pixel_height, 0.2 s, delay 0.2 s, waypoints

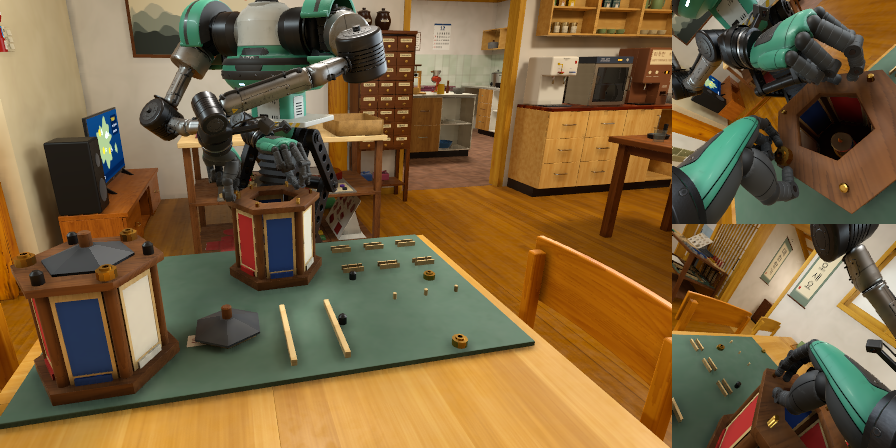R -85 253 994, 35 87 -36, 60 -50 -63, 15, tips 15 32 124, 24 62 125, 6 62 125, -10 40 66, -21 39 60. L -226 275 926, 0 100 -1, 9 -1 -100, 19, tips 17 -23 107, 17 -71 108, 6 -43 68, -10 -40 60, -22 -40 54. Base. Camera 468, 0 34 94, 100 0 0

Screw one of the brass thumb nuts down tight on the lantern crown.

R298184208501500501516t497484503i500500500m500500500r500499500l500500499 L233199193500397501501t500500500i500501500m500500504r500500503l501502504 B500500500
